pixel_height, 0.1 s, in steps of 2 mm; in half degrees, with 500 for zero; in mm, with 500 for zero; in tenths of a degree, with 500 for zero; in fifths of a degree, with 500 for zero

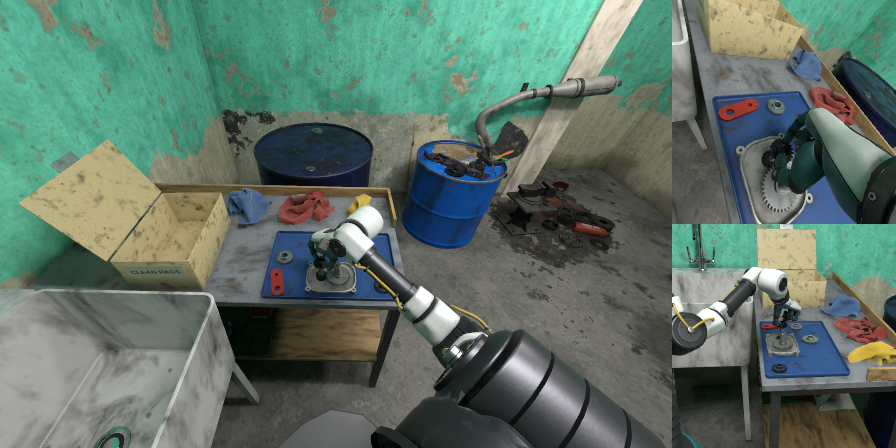R -36 595 492, -12 99 -11, -67 0 74, 9, tips 18 29 107, 18 63 109, 6 45 63, -10 43 56, -22 42 51. Base. Head -39 41. Camera 1473, 1 67 74, 100 -1 0

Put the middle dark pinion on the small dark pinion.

R320264434500500500491t500509496i502488494m500500500r499500500l500500500 B500500500
